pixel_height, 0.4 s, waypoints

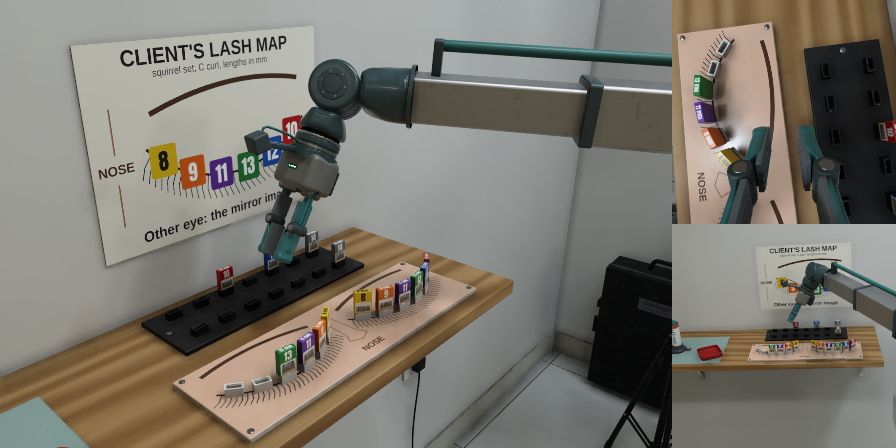R -83 338 759, -37 87 -33, -67 0 74, 22. Camera 461, 0 37 93, 100 1 0

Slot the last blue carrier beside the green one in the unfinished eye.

R271231078500491500500
